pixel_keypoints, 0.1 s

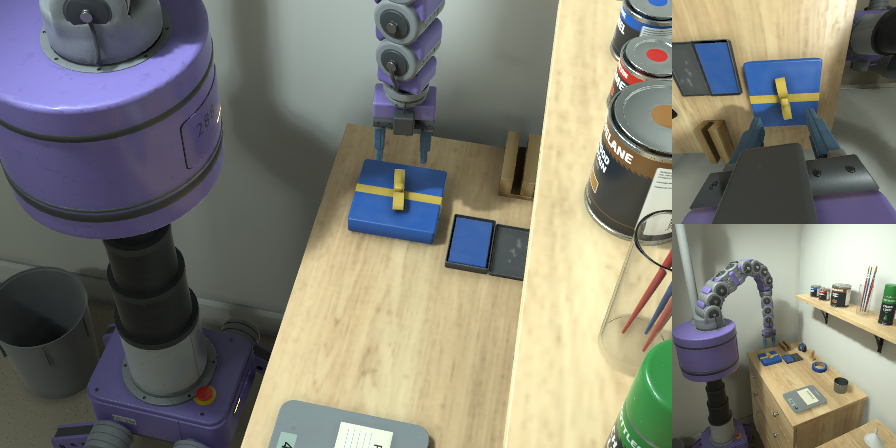R 108 -119 1519, 1 66 76, -100 -6 6, 61. Camera 1212, 0 -66 -76

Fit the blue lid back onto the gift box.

done
